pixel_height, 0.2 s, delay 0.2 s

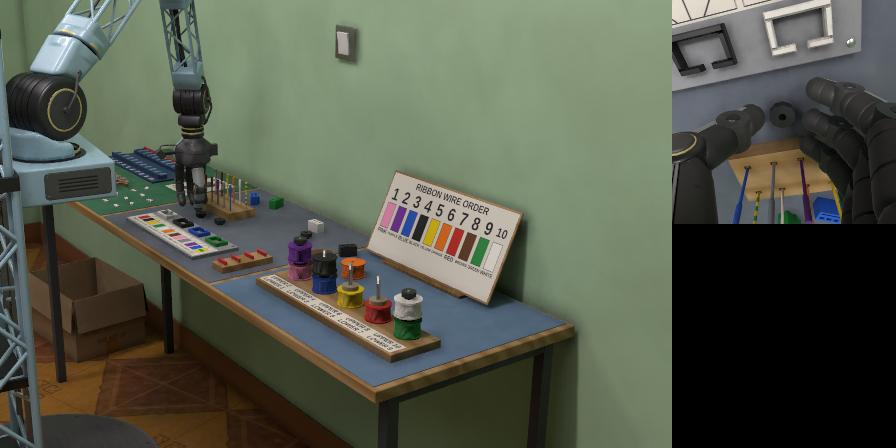R -373 770 2584, 0 100 1, -35 0 94, 34, tips 0 -30 176, 30 27 178, 0 28 178, -30 28 178. Base. Camera 821, 0 31 95, 100 -1 0

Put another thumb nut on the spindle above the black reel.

R195209024500500500501t500500500i500501500m500500500r500500499 B500500500
